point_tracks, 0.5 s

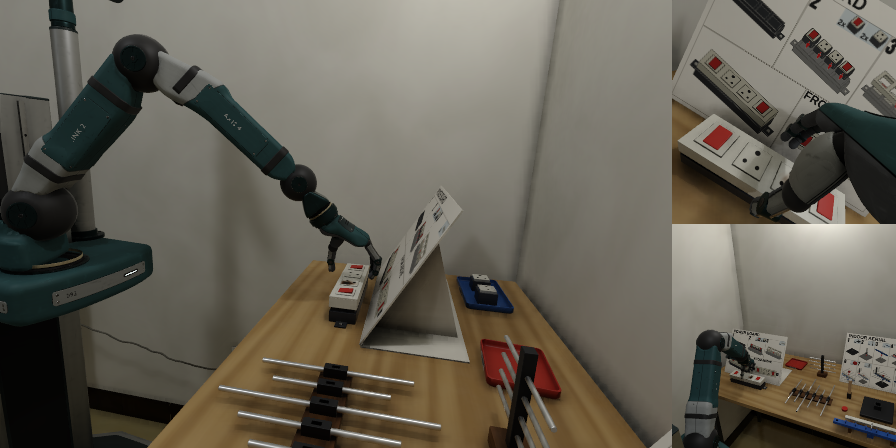R 37 103 846, 0 89 45, 98 9 -18, 77, tips 15 1 124, 21 93 125, 4 93 125. Base. Camera 1115, 5 -98 -21
0: (352.0, 221.0, 0.792)
1: (330.2, 265.4, 0.855)
2: (372.0, 270.1, 0.837)
3: (0.015, 0.001, 0.124)
4: (0.021, 0.093, 0.125)
5: (0.004, 0.093, 0.125)
base: (0.000, 0.000, 0.000)

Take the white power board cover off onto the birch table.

0: (351.7, 233.5, 0.799)
1: (330.1, 276.6, 0.861)
2: (371.6, 281.4, 0.844)
3: (0.015, 0.000, 0.124)
